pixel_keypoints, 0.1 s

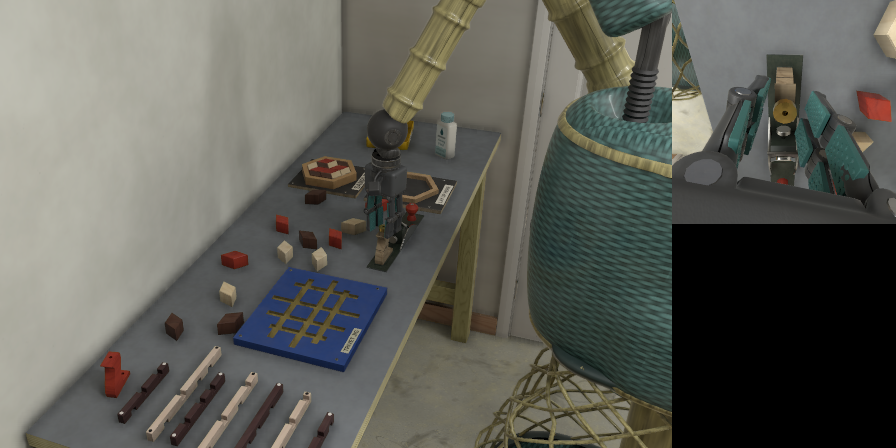R 109 0 1689, 0 86 50, -77 -32 55, 38. Base. Camera 957, -1 -86 -51

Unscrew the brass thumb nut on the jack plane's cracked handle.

R548428500553507496541490503 B500500500
